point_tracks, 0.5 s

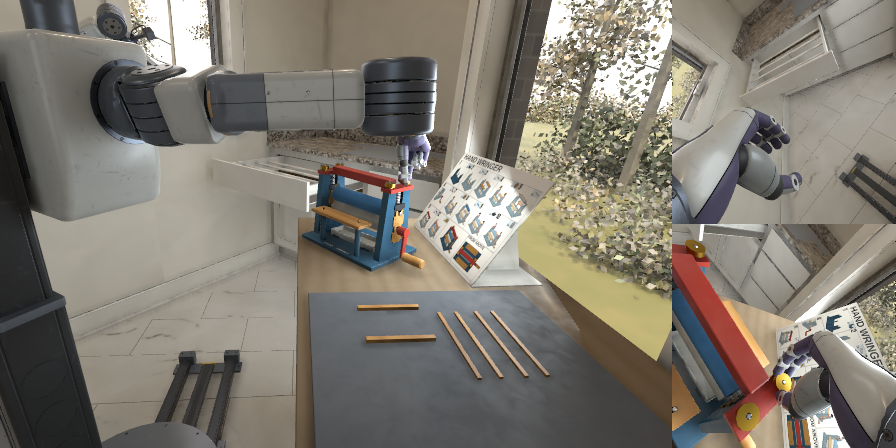R 177 -118 917, -4 94 35, 34 -32 89, 15, tips 7 31 123, 24 58 124, 6 65 125, -10 43 56, -22 42 51. L -573 -398 1108, -5 94 35, -28 32 -90, 42, tips 15 -18 125, 21 -75 125, 4 -76 125, -12 -76 122, -27 -78 109. Base. Camera 1258, 4 -94 -35
0: (407.7, 130.7, 0.875)
1: (401.3, 179.2, 0.901)
2: (403.7, 176.5, 0.933)
3: (0.007, 0.031, 0.123)
4: (0.024, 0.058, 0.124)
5: (0.006, 0.065, 0.125)
6: (-0.010, 0.043, 0.056)
7: (-0.022, 0.042, 0.051)
10: (148.6, 55.1, 1.066)
11: (146.3, 96.9, 1.079)
12: (161.0, 97.0, 1.136)
13: (0.015, -0.018, 0.125)
14: (0.021, -0.075, 0.125)
15: (0.004, -0.076, 0.125)
16: (-0.012, -0.076, 0.122)
17: (-0.027, -0.078, 0.109)
base: (0.000, 0.000, 0.000)

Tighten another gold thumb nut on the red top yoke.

0: (409.1, 130.5, 0.876)
1: (401.8, 179.8, 0.893)
2: (405.9, 175.5, 0.943)
3: (0.013, 0.019, 0.124)
4: (0.025, 0.072, 0.125)
5: (0.006, 0.072, 0.126)
6: (-0.010, 0.040, 0.059)
7: (-0.021, 0.039, 0.054)
10: (149.2, 55.3, 1.067)
11: (146.8, 97.1, 1.080)
12: (161.5, 97.2, 1.137)
13: (0.016, -0.018, 0.124)
14: (0.021, -0.075, 0.126)
